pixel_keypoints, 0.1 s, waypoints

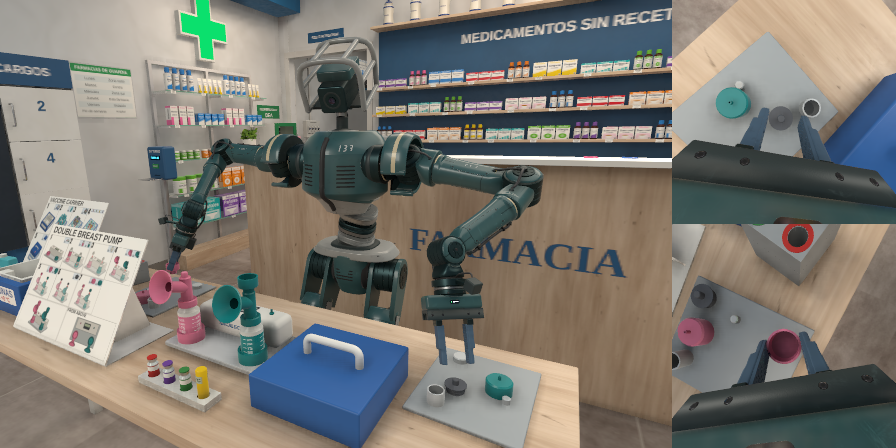R -570 142 1413, -40 91 15, -14 -22 97, 42. L 236 261 791, 4 97 -23, -100 3 -4, 42. Base. Camera 522, -2 -97 -23

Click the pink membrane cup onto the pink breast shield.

R351497462338549460338543453 L612604500603697500634696499 B500500500
